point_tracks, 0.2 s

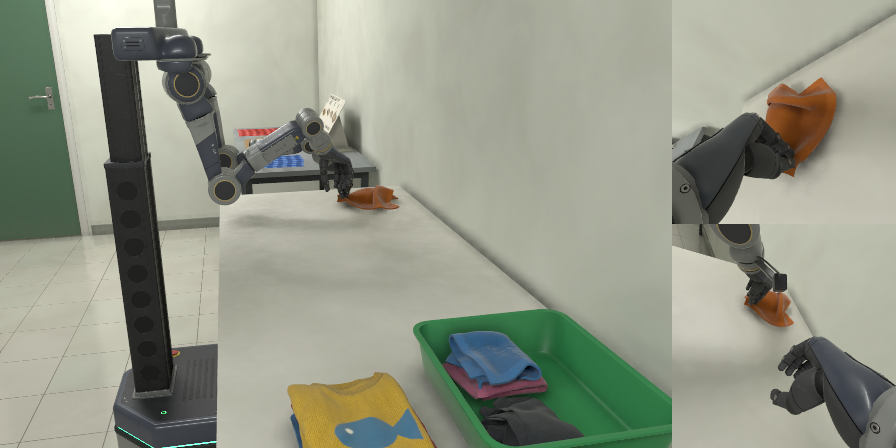R -11 -118 1775, 1 95 31, 64 -24 73, 30, tips 15 25 125, 21 69 125, 4 69 125, -13 70 122, -28 72 109. L 31 -106 2064, 5 94 33, -86 21 -46, 0, tips 16 -37 126, 22 -50 125, 4 -50 126, -13 -47 122, -28 -49 110. Base. Camera 1377, -1 -95 -31
0: (331.0, 146.1, 1.738)
1: (326.0, 186.2, 1.757)
2: (336.5, 183.1, 1.793)
3: (0.015, 0.025, 0.125)
4: (0.021, 0.069, 0.125)
5: (0.004, 0.069, 0.125)
6: (-0.013, 0.070, 0.122)
7: (-0.028, 0.072, 0.109)
10: (341.9, 160.7, 2.024)
11: (341.2, 193.9, 2.059)
12: (345.9, 192.9, 2.069)
13: (0.016, -0.037, 0.126)
14: (0.022, -0.050, 0.125)
15: (0.004, -0.050, 0.126)
16: (-0.013, -0.047, 0.122)
17: (-0.028, -0.049, 0.110)
base: (0.000, 0.000, 0.000)

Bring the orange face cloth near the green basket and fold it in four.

0: (331.0, 146.1, 1.738)
1: (326.1, 186.2, 1.757)
2: (336.4, 183.2, 1.793)
3: (0.015, 0.024, 0.124)
7: (-0.027, 0.072, 0.109)
10: (339.7, 160.7, 2.025)
11: (339.1, 193.8, 2.060)
12: (343.8, 192.8, 2.069)
13: (0.018, -0.069, 0.112)
14: (0.019, -0.035, 0.119)
15: (0.005, -0.041, 0.121)
17: (-0.027, -0.049, 0.110)
